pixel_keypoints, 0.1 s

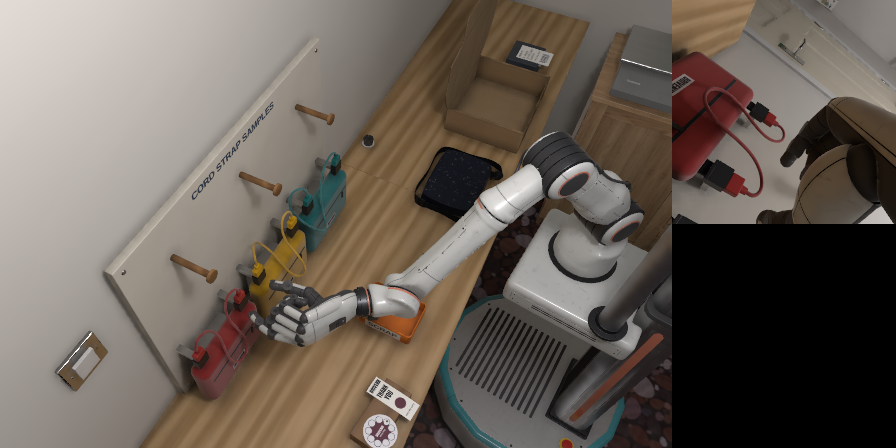R -150 169 1247, -89 -37 28, -46 72 -53, 39, tips 21 25 177, 21 108 178, 9 61 104, -14 57 93, -31 56 81. Camera 1368, 0 -59 -81

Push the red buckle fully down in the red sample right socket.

R497659484454609483442638486t500500500i500499500m500500501r500500501l501500502
